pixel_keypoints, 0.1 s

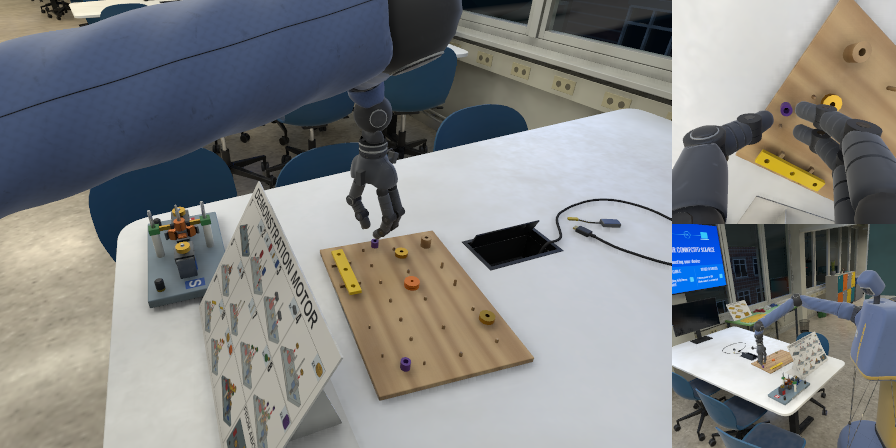R 87 1 1031, 5 84 53, 73 34 -60, 24, tips 0 -24 176, 15 23 178, -15 22 178. Base. Camera 650, -1 -83 -56

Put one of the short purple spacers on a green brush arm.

R536436505528500507545510503t500500500i500500500m500500500 B500500500
